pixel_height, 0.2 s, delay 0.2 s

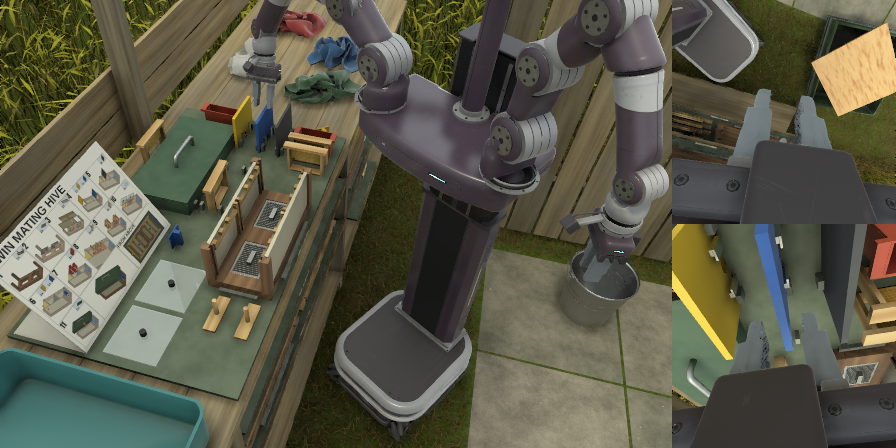R -196 987 1435, -6 97 -25, 97 -1 -25, 32. L 518 816 660, 1 100 0, -11 0 -99, 24. Base. Camera 1151, 2 73 68, 100 -3 0

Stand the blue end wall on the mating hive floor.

R262102160500502500500 L590268335500500500500 B500500500
